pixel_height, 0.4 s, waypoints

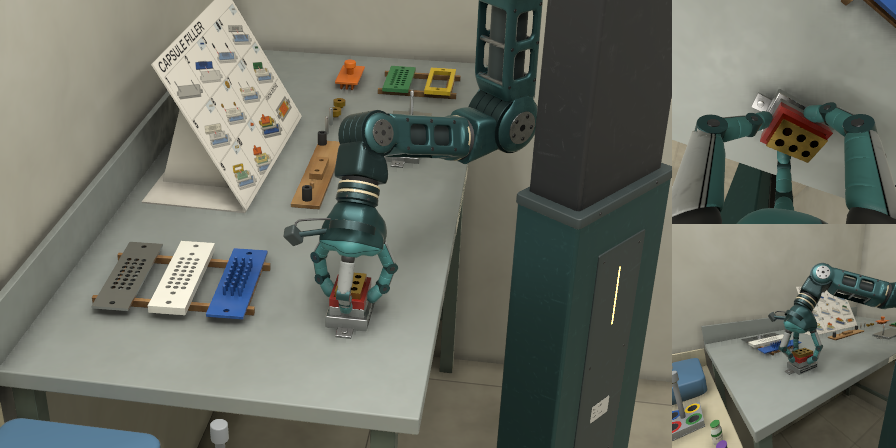R 18 889 1382, -6 100 2, 18 -1 98, 46, tips 0 -24 147, 30 18 151, -30 18 150. Base. Camera 930, 0 48 87, 100 0 0

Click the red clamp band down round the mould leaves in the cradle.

R348297039501500499485t500519492i463479480m538478479 B500500500
